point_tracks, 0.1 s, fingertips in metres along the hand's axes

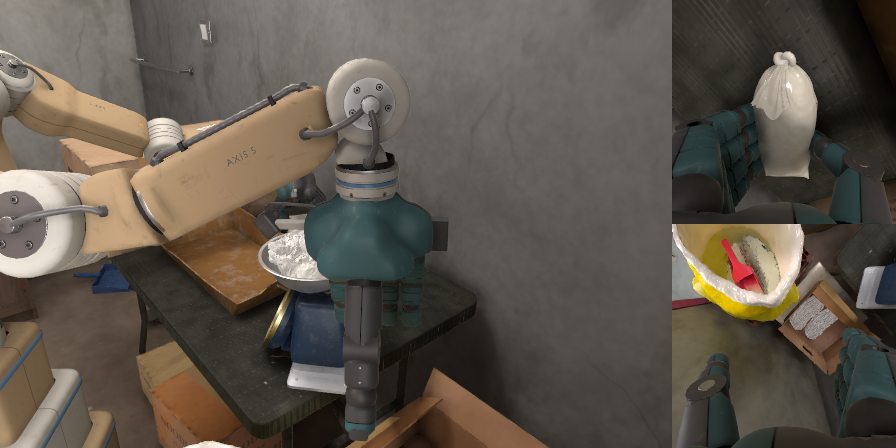R 37 137 524, 4 94 34, 16 -34 93, 156, tips 0 -96 181, 43 93 184, 14 93 184, -14 93 184, -43 93 184. L -104 -2 1460, 9 86 51, -99 11 0, 60, tips 0 42 179, 43 -43 183, 14 -43 183, -14 -43 183, -43 -43 183. Camera 1392, 1 -91 -41
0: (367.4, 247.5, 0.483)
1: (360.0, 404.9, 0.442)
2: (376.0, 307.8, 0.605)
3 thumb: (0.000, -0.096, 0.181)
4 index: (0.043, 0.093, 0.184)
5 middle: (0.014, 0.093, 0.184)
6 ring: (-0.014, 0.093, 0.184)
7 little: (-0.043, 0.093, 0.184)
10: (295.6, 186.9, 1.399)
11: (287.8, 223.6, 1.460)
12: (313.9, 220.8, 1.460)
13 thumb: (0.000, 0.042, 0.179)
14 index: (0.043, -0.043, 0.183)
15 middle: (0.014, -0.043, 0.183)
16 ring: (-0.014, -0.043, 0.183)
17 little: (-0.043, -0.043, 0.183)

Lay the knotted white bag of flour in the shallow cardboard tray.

0: (367.6, 247.5, 0.483)
1: (360.2, 404.9, 0.443)
2: (376.1, 307.8, 0.606)
10: (295.4, 182.1, 1.392)
11: (290.5, 218.8, 1.454)
12: (310.9, 216.6, 1.454)
13 thumb: (0.000, 0.030, 0.177)
14 index: (0.043, -0.035, 0.182)
15 middle: (0.014, -0.035, 0.182)
16 ring: (-0.014, -0.035, 0.182)
17 little: (-0.043, -0.035, 0.182)
